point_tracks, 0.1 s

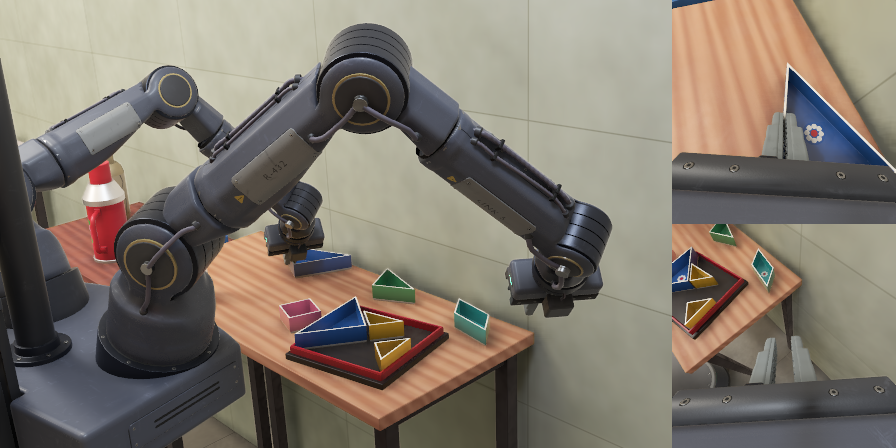R 281 112 1206, 2 42 91, 100 -8 1, 16. L -95 70 1803, -13 46 88, 96 -15 22, 2. Camera 1375, -7 -94 -34
0: (556.1, 271.7, 1.098)
1: (525.2, 305.0, 1.206)
2: (551.1, 303.0, 1.207)
10: (294.1, 230.3, 1.698)
11: (294.4, 255.8, 1.806)
12: (283.9, 257.6, 1.801)

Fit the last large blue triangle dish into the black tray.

0: (556.1, 271.7, 1.098)
1: (525.3, 305.1, 1.206)
2: (551.1, 303.1, 1.207)
10: (293.7, 227.8, 1.696)
11: (293.6, 253.6, 1.804)
12: (284.0, 255.2, 1.799)
